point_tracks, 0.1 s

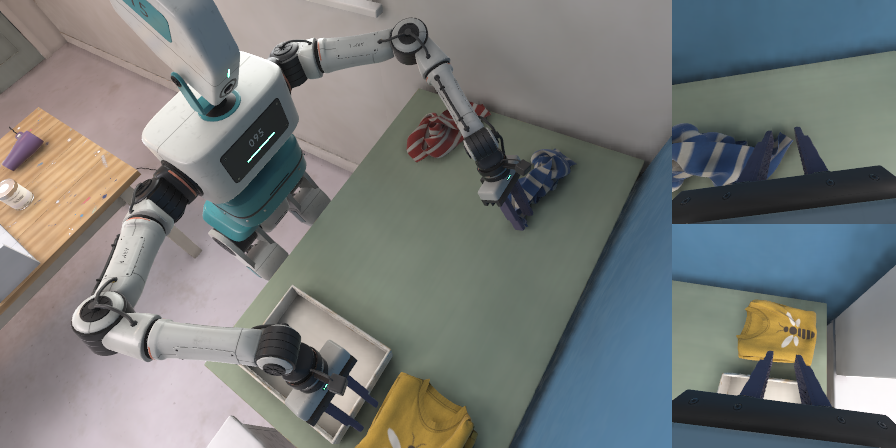R 52 360 761, 55 64 55, -58 76 -30, 39. L 483 -14 1029, 59 65 48, -58 76 -30, 39. Base. Camera 1004, -20 -49 -85
0: (327.2, 385.2, 0.696)
1: (370.7, 397.5, 0.770)
2: (353.3, 425.4, 0.752)
10: (503.7, 185.4, 0.971)
11: (516.8, 226.3, 1.020)
12: (526.8, 209.0, 1.038)
base: (0.000, 0.000, 0.000)

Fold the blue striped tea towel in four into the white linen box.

0: (327.2, 385.3, 0.696)
1: (370.7, 397.5, 0.770)
2: (353.3, 425.4, 0.752)
10: (503.7, 188.9, 0.981)
11: (516.8, 229.2, 1.029)
12: (526.8, 212.0, 1.047)
